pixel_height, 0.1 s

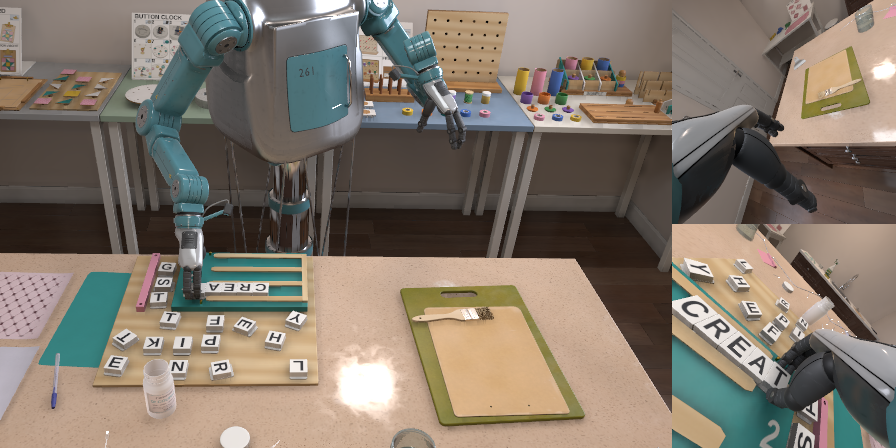R -272 917 1137, 0 100 0, 5 0 -100, 31, tips 15 24 124, 21 70 125, 4 70 125. L 291 671 1473, 0 100 0, -67 0 74, 96, tips 15 12 123, 21 -106 124, 4 -106 125. Base. Camera 960, 3 54 84, 100 -5 0

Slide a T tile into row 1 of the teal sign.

R197286042500500500485t501511497i500494499m500496499 L437135290 B500500500
